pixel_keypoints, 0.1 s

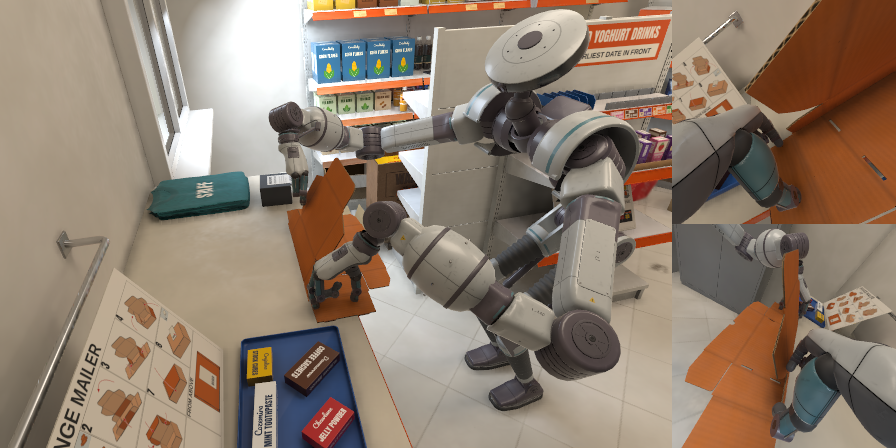R -109 -89 1319, 5 84 53, 13 52 -84, 39, tips 21 18 143, 22 100 146, 9 55 93. L -2 185 1021, 3 85 52, 97 -15 19, 51, tips 21 -9 153, 21 -107 155, 9 -54 93. Base. Camera 1509, -3 -86 -52

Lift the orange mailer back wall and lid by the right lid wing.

R443401502454445504453459496t501492510i499507511m500499499 L496562511514614511483624509t503508500i500497500m500500500 B500500500
